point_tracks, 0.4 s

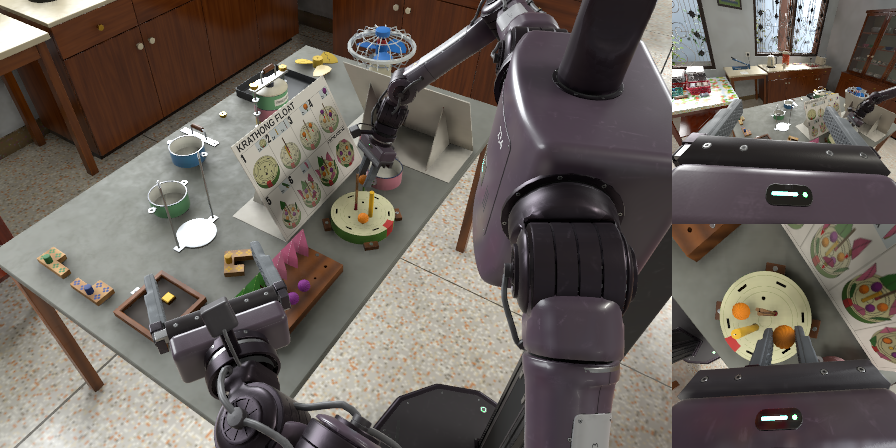R 78 -123 1416, -31 77 56, -45 -63 63, 28. L -146 52 580, -41 -60 69, 91 -29 29, 110. Base. Camera 1041, 0 -70 -71
0: (379.0, 140.9, 1.349)
1: (367.7, 183.4, 1.401)
2: (359.3, 173.4, 1.431)
10: (235.3, 350.8, 0.498)
11: (260.5, 251.4, 0.599)
12: (147.2, 288.2, 0.561)
base: (0.000, 0.000, 0.000)

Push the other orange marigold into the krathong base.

0: (377.9, 152.4, 1.374)
1: (364.4, 190.6, 1.435)
2: (360.9, 186.4, 1.448)
10: (235.0, 351.2, 0.498)
11: (260.2, 251.7, 0.599)
12: (146.9, 288.4, 0.561)
